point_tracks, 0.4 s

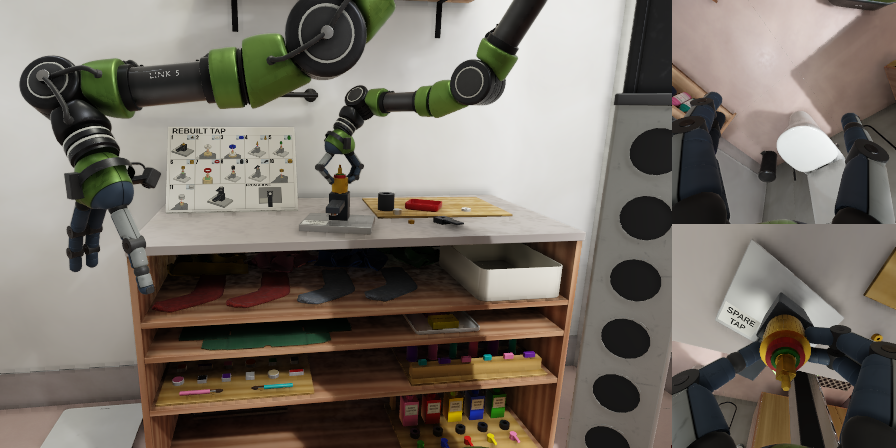R 10 -114 1359, 0 97 25, 85 -13 52, 38, tips 0 -27 128, 12 28 130, -12 27 130. L -295 61 628, -1 97 24, 81 15 -56, 126, tips 0 75 145, 12 -74 147, -12 -74 147. Base. Camera 344, 1 -97 -24
0: (338.8, 140.4, 1.329)
1: (329.9, 183.8, 1.344)
2: (347.0, 182.1, 1.374)
3: (0.000, -0.027, 0.128)
4: (0.012, 0.028, 0.130)
5: (-0.012, 0.027, 0.130)
10: (100.9, 178.7, 0.599)
11: (143.7, 281.0, 0.587)
12: (82.7, 258.4, 0.669)
13: (0.000, 0.075, 0.145)
14: (0.012, -0.074, 0.147)
15: (-0.012, -0.074, 0.147)
base: (0.000, 0.000, 0.000)

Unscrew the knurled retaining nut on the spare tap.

0: (339.0, 140.6, 1.330)
1: (336.7, 184.4, 1.340)
2: (340.6, 182.0, 1.380)
3: (0.000, -0.014, 0.122)
4: (0.012, 0.017, 0.126)
5: (-0.012, 0.017, 0.126)
10: (100.9, 178.7, 0.599)
11: (143.6, 280.9, 0.587)
12: (82.7, 258.4, 0.670)
